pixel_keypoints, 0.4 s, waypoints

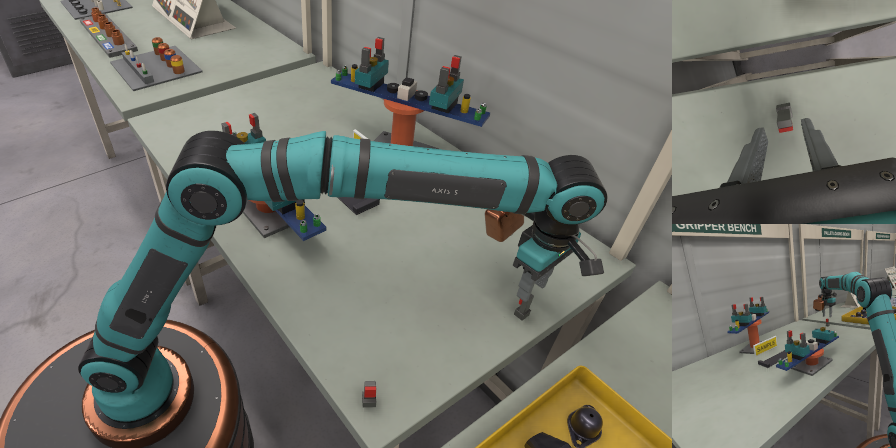R 356 114 923, 0 74 67, -79 42 -46, 40. Base. Camera 787, 0 -74 -67

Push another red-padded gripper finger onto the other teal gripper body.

R704552538697606534677629536 B500500500
